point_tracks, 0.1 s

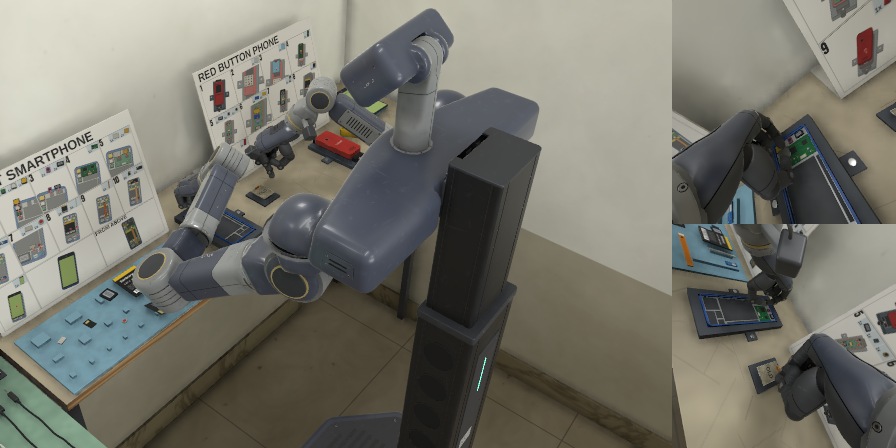R -154 -123 1705, -4 77 64, -100 -1 -6, 0, tips 21 44 80, 17 47 124, 6 44 74, -10 40 66, -22 39 60. L -313 -27 1649, -7 76 65, 78 44 -44, 4, tips 17 -33 106, 18 -60 108, 6 -44 65, -10 -42 58, -22 -41 52. Base. Camera 1078, 4 -77 -64
0: (270.3, 129.6, 1.628)
1: (275.2, 172.1, 1.705)
2: (266.9, 172.0, 1.704)
3: (0.021, 0.044, 0.080)
4: (0.017, 0.047, 0.124)
5: (0.006, 0.044, 0.074)
6: (-0.010, 0.040, 0.066)
7: (-0.022, 0.039, 0.060)
10: (197.1, 170.0, 1.570)
11: (203.9, 213.8, 1.643)
12: (196.7, 209.3, 1.654)
13: (0.017, -0.033, 0.106)
14: (0.018, -0.060, 0.108)
15: (0.006, -0.044, 0.065)
16: (-0.010, -0.042, 0.058)
17: (-0.022, -0.041, 0.052)
base: (0.000, 0.000, 0.000)

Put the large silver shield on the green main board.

0: (282.5, 124.5, 1.638)
1: (287.2, 167.0, 1.715)
2: (278.9, 167.0, 1.714)
3: (0.021, 0.045, 0.080)
4: (0.017, 0.048, 0.125)
10: (198.1, 169.4, 1.581)
11: (204.1, 212.3, 1.655)
12: (198.1, 208.6, 1.664)
13: (0.018, -0.036, 0.104)
14: (0.018, -0.056, 0.106)
15: (0.006, -0.044, 0.066)
16: (-0.010, -0.041, 0.058)
17: (-0.021, -0.041, 0.053)
